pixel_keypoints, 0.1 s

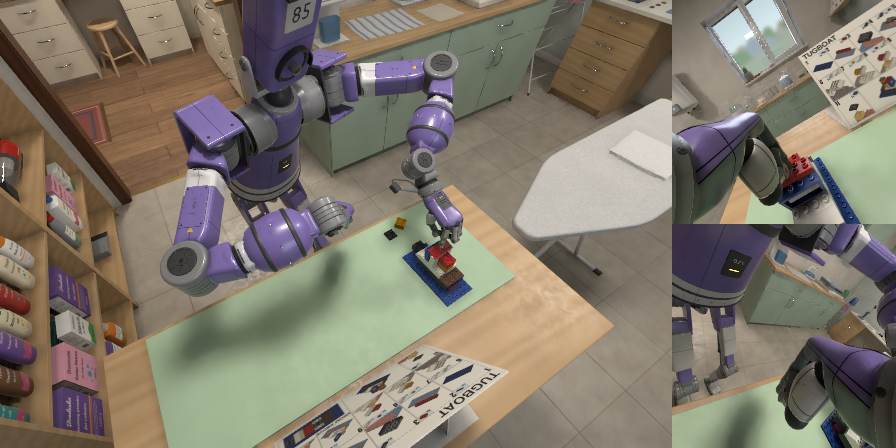R 2 20 910, 3 61 79, 30 -76 58, 0, tips 22 44 81, 17 48 125, 6 43 74, -10 40 66. L 283 54 876, 15 83 54, -50 -41 76, 0, tips 21 -44 80, 17 -47 124, 6 -44 75, -10 -40 67. Base. Camera 1729, -3 -62 -79

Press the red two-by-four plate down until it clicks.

R498467500t500501500i500501501m500500500r500501501 L604471503t500500500i500499501m500500501r500500500
